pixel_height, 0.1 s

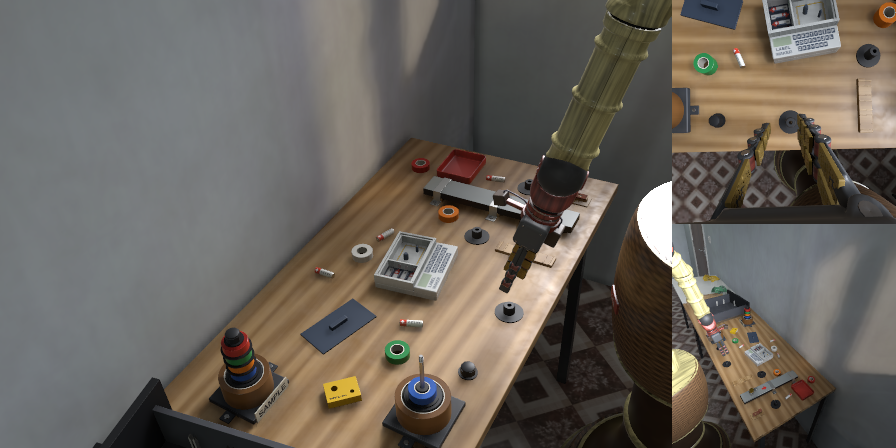R 246 959 1021, -24 96 14, 53 1 85, 44. Base. Camera 1082, -7 61 79, 99 11 0

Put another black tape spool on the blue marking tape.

R514285084501504501500 B500500500
